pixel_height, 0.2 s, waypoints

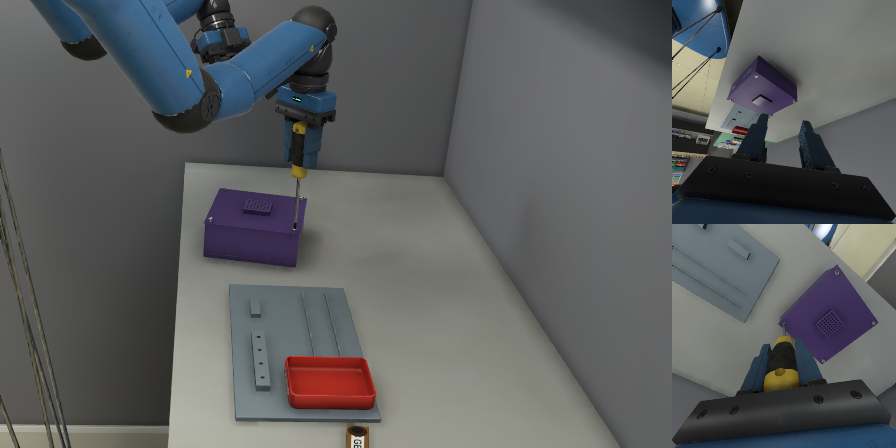R -5 520 1476, 0 100 0, -79 0 61, 32. L -140 488 1739, 40 80 -44, 82 -9 57, 44. Base. Camera 735, 4 40 92, 99 -11 0

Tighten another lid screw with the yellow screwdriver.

R299157212500558501468 L238090247 B500500500
